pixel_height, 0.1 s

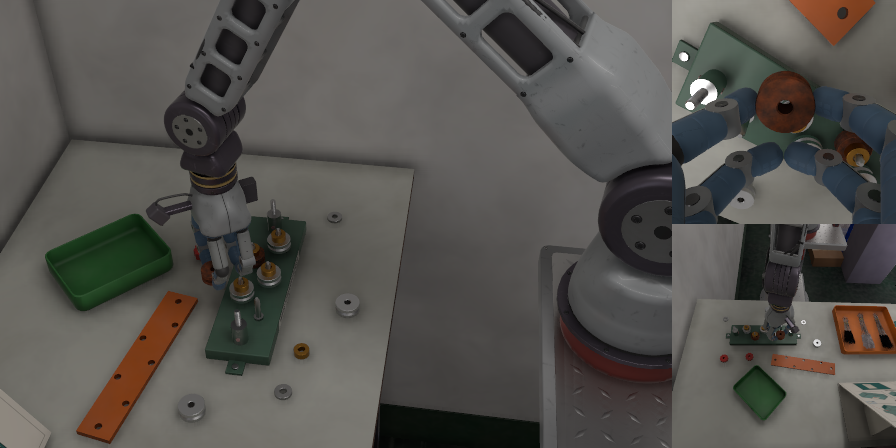R -164 872 888, 0 100 -1, -42 1 91, 29, tips 19 -21 147, 18 24 147, -18 7 142, -18 -9 142. Base. Camera 972, -1 67 74, 100 2 0

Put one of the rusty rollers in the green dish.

R187254096500441500485t500511497i500484495m500500500r500500500 B500500500
